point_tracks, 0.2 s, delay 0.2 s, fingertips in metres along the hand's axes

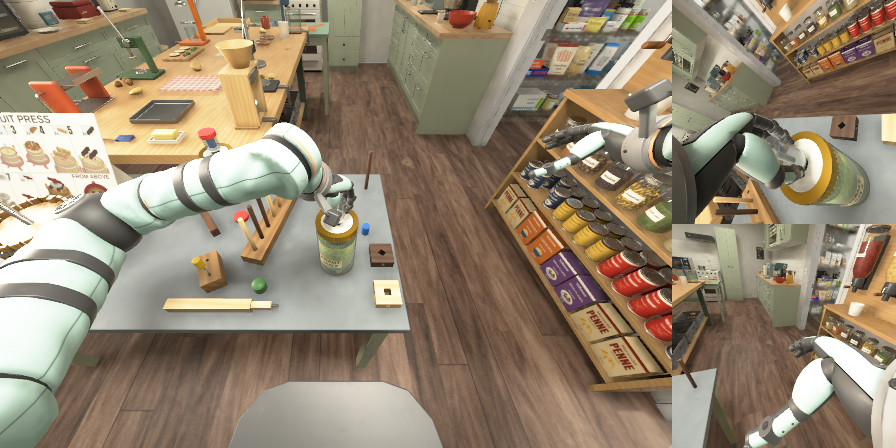R 351 -115 387, -49 17 86, 64 -59 48, 81, tips 13 -21 96, 18 100 97, 3 101 98. L 4 -23 461, 0 61 79, -61 63 -49, 28, tips 13 -18 104, 22 -57 104, 2 -60 105. Base. Head 0 42. Camera 542, 0 -64 -77
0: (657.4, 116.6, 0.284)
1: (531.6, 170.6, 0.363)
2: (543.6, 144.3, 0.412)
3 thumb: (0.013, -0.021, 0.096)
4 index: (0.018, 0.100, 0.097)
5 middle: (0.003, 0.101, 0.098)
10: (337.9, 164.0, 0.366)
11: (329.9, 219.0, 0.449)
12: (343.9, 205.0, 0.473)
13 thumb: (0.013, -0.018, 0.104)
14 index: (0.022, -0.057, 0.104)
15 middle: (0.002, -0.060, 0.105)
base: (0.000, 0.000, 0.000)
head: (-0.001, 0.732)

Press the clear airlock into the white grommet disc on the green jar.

0: (655.6, 116.1, 0.286)
1: (530.7, 170.1, 0.364)
2: (542.7, 144.0, 0.413)
3 thumb: (0.013, -0.022, 0.097)
4 index: (0.018, 0.101, 0.097)
5 middle: (0.004, 0.101, 0.098)
10: (337.6, 170.5, 0.378)
11: (331.9, 220.9, 0.465)
12: (341.2, 211.6, 0.481)
13 thumb: (0.017, -0.056, 0.088)
14 index: (0.018, -0.040, 0.099)
15 middle: (0.004, -0.040, 0.097)
head: (-0.003, 0.731)
